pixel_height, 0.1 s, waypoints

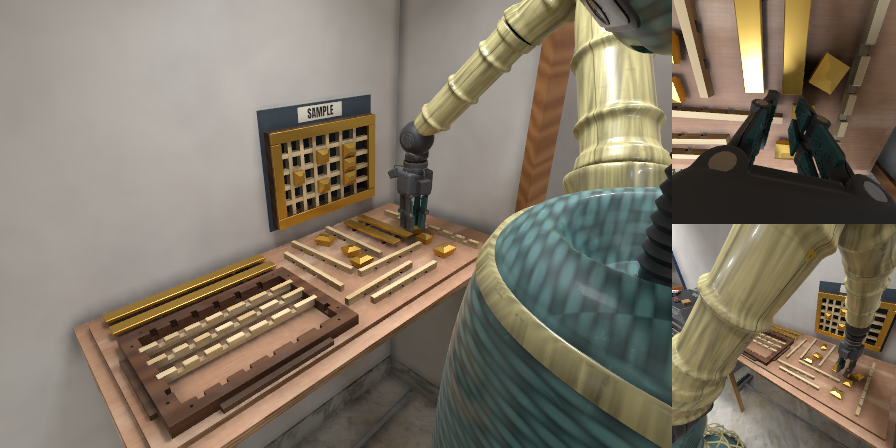R 197 453 1014, 0 100 -1, 89 1 45, 25. Camera 533, -1 41 91, 100 3 0

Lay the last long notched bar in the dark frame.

R418216081501490499500
